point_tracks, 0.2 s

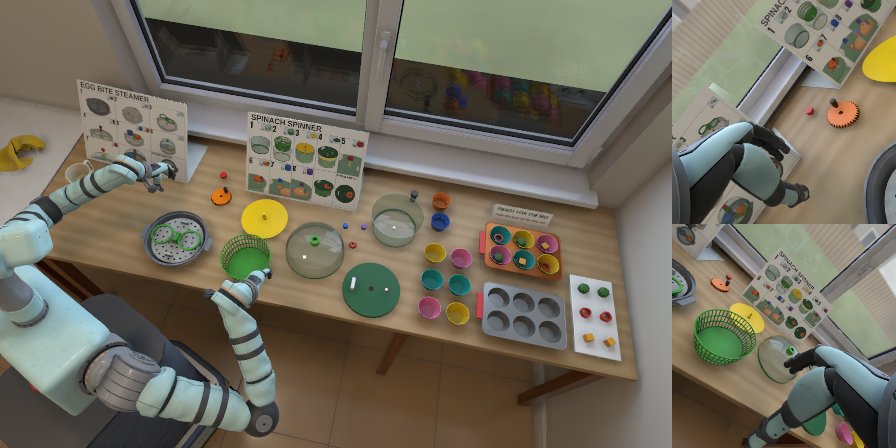R -216 182 1200, -3 51 86, 41 -78 47, 81, tips 13 -10 103, 18 89 104, 3 90 105. L -574 -139 1477, -4 51 86, -42 77 -48, 44, tips 13 -11 105, 18 -67 105, 4 -67 105. Base. Camera 1354, 3 -51 -86
0: (250.6, 271.2, 1.096)
1: (247.1, 305.1, 1.176)
2: (265.4, 274.0, 1.224)
3: (0.013, -0.010, 0.103)
4: (0.018, 0.089, 0.104)
5: (0.003, 0.090, 0.105)
10: (154.3, 159.4, 1.374)
11: (159.9, 188.9, 1.462)
12: (171.3, 175.1, 1.492)
13: (0.013, -0.011, 0.105)
14: (0.018, -0.067, 0.105)
15: (0.004, -0.067, 0.105)
base: (0.000, 0.000, 0.000)

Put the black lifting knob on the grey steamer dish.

0: (250.1, 271.0, 1.096)
1: (246.7, 304.9, 1.176)
2: (265.0, 273.9, 1.223)
10: (154.0, 159.3, 1.374)
11: (159.5, 188.9, 1.462)
12: (171.1, 174.9, 1.493)
13: (0.013, -0.010, 0.105)
14: (0.018, -0.068, 0.105)
base: (0.001, -0.003, 0.000)
